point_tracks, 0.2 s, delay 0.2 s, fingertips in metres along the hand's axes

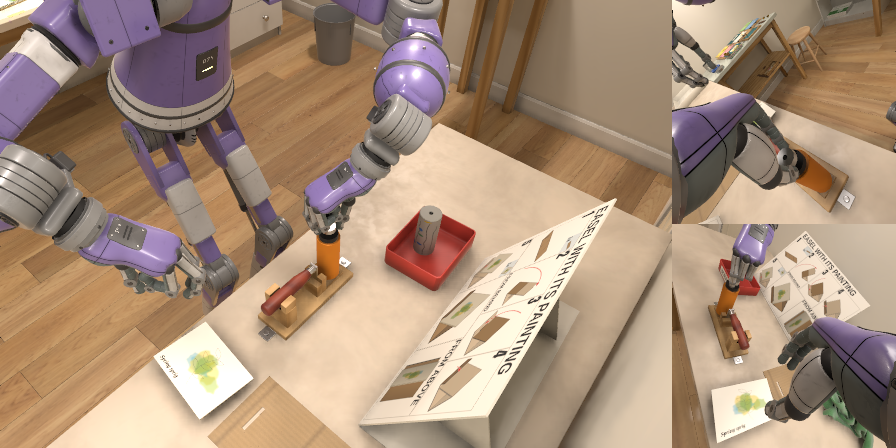R -232 83 707, -2 68 73, 100 1 2, 51, tips 15 14 124, 24 80 125, 7 80 125, -10 40 66. L -14 2 888, -2 68 73, 94 -23 25, 13, tips 15 -27 124, 15 -65 125, 6 -45 63, -11 -43 56. Base. Camera 803, 2 -68 -74
0: (140.6, 224.6, 0.619)
1: (136.8, 284.6, 0.706)
2: (189.5, 284.7, 0.707)
3 thumb: (0.015, 0.014, 0.124)
4 index: (0.024, 0.080, 0.125)
5 middle: (0.007, 0.080, 0.125)
6 ring: (-0.010, 0.040, 0.066)
10: (327.9, 171.1, 0.801)
11: (335.9, 222.2, 0.892)
12: (317.7, 226.7, 0.884)
13 thumb: (0.015, -0.027, 0.124)
14 index: (0.015, -0.065, 0.125)
15 middle: (0.006, -0.045, 0.063)
16 ring: (-0.011, -0.043, 0.056)
base: (0.000, 0.000, 0.000)

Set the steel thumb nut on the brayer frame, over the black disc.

0: (140.6, 224.4, 0.619)
1: (137.0, 284.4, 0.706)
2: (189.4, 284.6, 0.707)
6 ring: (-0.010, 0.040, 0.065)
10: (327.7, 171.6, 0.800)
11: (336.1, 218.6, 0.898)
12: (317.7, 230.8, 0.878)
13 thumb: (0.015, -0.021, 0.124)
14 index: (0.015, -0.073, 0.125)
15 middle: (0.006, -0.044, 0.068)
16 ring: (-0.011, -0.041, 0.060)
